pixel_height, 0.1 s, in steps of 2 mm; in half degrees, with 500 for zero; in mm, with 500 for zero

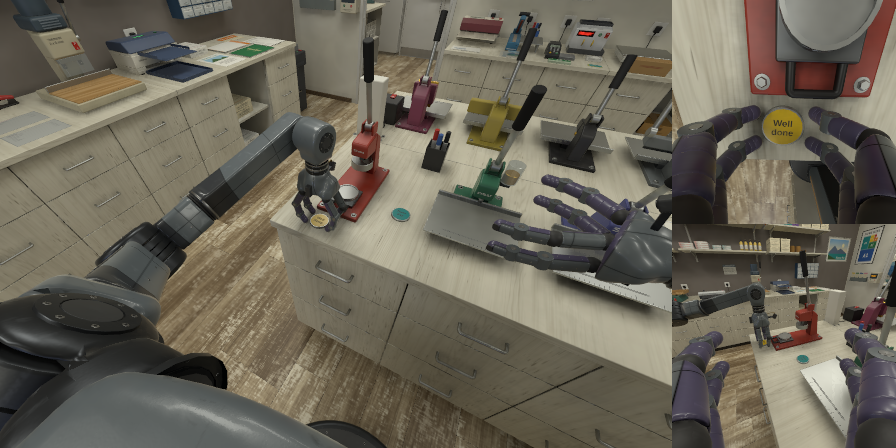R 326 321 337, -64 18 75, 76 -1 65, 151, tips 22 -87 176, 22 87 176, -22 87 176, -22 -87 176. L -49 581 585, 0 100 0, 89 0 -46, 60, tips 22 40 176, 22 -39 176, -22 -39 176, -22 39 175. Camera 1459, 0 72 69, 100 0 0

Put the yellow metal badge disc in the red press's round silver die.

R525212569 L319217438500500500492t500495500i500504501m500504500r500496501
